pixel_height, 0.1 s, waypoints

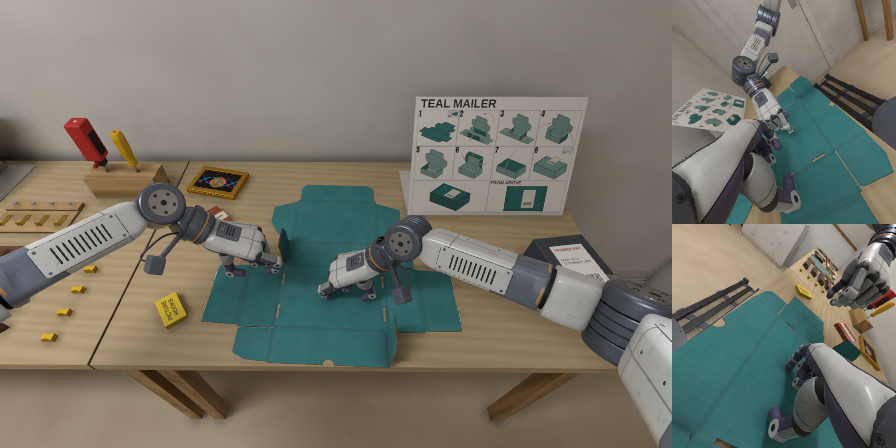R 23 643 363, 0 100 1, -100 -1 3, 39, tips 15 10 115, 15 85 117, 6 44 74, -9 40 66, -21 39 60. L -157 557 367, 16 99 0, -99 16 2, 25, tips 17 -19 106, 16 -74 107, 6 -43 74, -10 -41 66, -21 -40 60. Base. Head 0 48. Camera 652, 0 74 67, 100 0 0

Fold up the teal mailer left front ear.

R346301000499500499497t497504501i500502501m499500500r500501499l500500500 L241312070500500503501t500501500i500500500m500500500r500500500l500500500 B500500500 E502500
